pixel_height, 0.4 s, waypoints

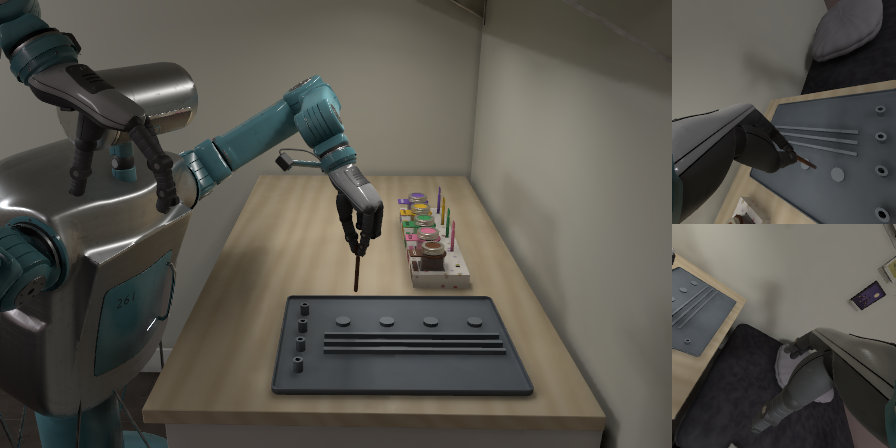R -232 206 642, 0 100 0, 94 0 -34, 96, tips 15 -12 123, 21 106 124, 4 106 125. L 38 414 977, 0 100 0, -74 0 67, 0, tips 15 -40 124, 16 -54 126, 7 -44 64. Base. Camera 566, 0 36 93, 100 0 0

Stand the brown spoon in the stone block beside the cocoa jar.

R120190360 L396222172501467500501t501488495i502513495m500500500 B500500500
